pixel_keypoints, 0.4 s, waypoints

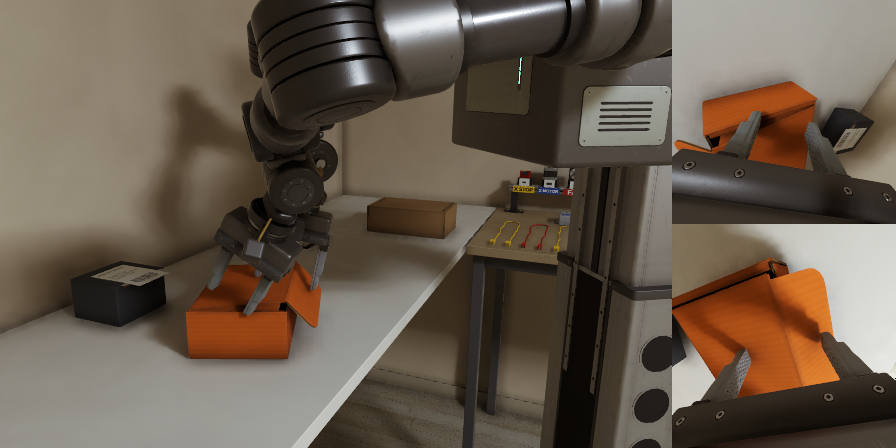R -85 89 923, -21 95 25, 97 22 -3, 88. L -152 103 791, -45 78 43, -83 -55 12, 56. Base. Camera 1191, 0 -97 -23

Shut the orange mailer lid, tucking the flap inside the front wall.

R464487504423575503480595503 L428511501375582501419627500 B500500500
